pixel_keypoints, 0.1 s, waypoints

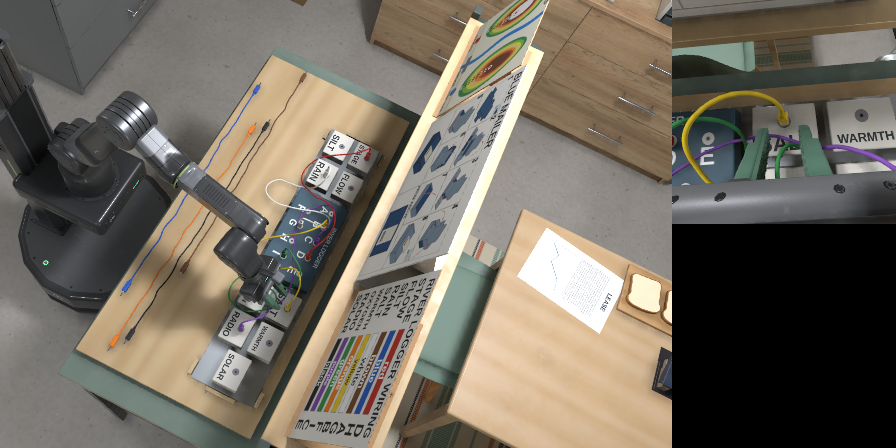R -144 188 1630, 38 58 72, -42 80 -43, 30. Base. Camera 1667, 16 -40 -90

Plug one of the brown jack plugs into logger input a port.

R410557473437581477428607477 B500500500
